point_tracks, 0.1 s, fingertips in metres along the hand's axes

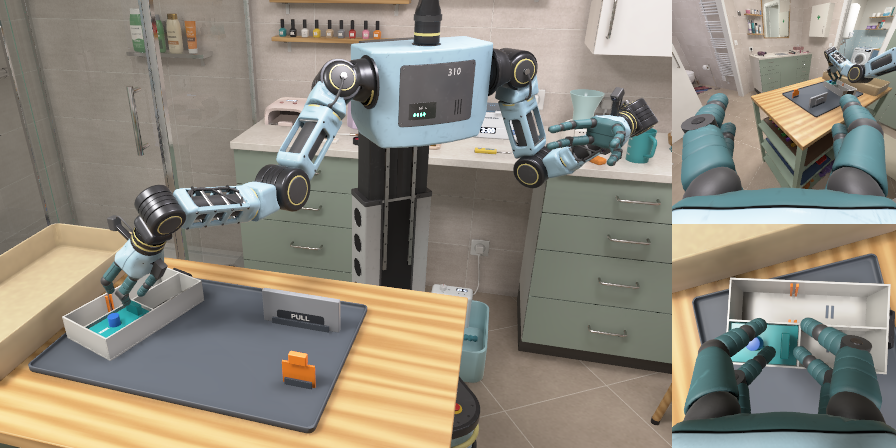R -400 124 1102, -46 67 59, 49 -36 79, 34, tips 19 -25 131, 19 25 131, -19 19 132, -19 -18 132. L 502 -162 1167, -78 34 -53, -63 -33 70, 112, tips 19 66 131, 19 -66 131, -19 -66 131, -19 66 131. Base. Camera 687, -1 -90 -43
0: (143.7, 247.7, 1.032)
1: (115.9, 294.1, 1.081)
2: (137.9, 281.5, 1.124)
3 thumb: (0.019, -0.025, 0.131)
4 index: (0.019, 0.025, 0.131)
5 middle: (-0.019, 0.019, 0.132)
6 ring: (-0.019, -0.018, 0.132)
10: (612.2, 128.5, 1.230)
11: (552.6, 136.3, 1.213)
12: (612.9, 151.5, 1.120)
13 thumb: (0.019, 0.066, 0.131)
14 index: (0.019, -0.066, 0.131)
15 middle: (-0.019, -0.066, 0.131)
16 ring: (-0.019, 0.066, 0.131)
base: (0.000, 0.000, 0.000)

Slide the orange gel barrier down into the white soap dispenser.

0: (160.5, 240.2, 1.026)
1: (129.6, 292.3, 1.059)
2: (143.8, 278.9, 1.103)
3 thumb: (0.019, -0.023, 0.131)
4 index: (0.019, 0.024, 0.131)
5 middle: (-0.019, 0.025, 0.131)
6 ring: (-0.019, -0.025, 0.131)
10: (612.3, 128.5, 1.230)
11: (552.8, 136.3, 1.213)
12: (613.1, 151.5, 1.120)
